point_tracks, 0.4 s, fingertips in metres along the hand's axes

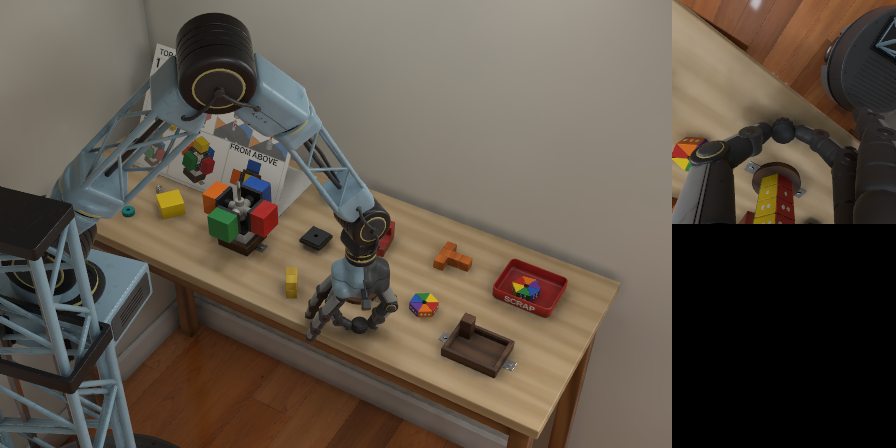R 47 195 1984, 0 75 66, -100 3 -4, 29, tips 0 -28 175, 30 98 175, 0 24 177, -30 98 175. Camera 1475, 0 -76 -66
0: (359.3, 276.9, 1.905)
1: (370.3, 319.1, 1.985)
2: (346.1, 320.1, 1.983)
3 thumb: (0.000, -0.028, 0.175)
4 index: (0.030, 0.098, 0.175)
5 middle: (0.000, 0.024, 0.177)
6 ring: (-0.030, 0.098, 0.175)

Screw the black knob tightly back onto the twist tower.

0: (359.7, 241.0, 1.864)
1: (367.2, 285.1, 1.945)
2: (350.1, 287.0, 1.941)
3 thumb: (0.000, -0.008, 0.168)
4 index: (0.030, 0.096, 0.175)
5 middle: (0.000, -0.004, 0.166)
6 ring: (-0.030, 0.094, 0.176)
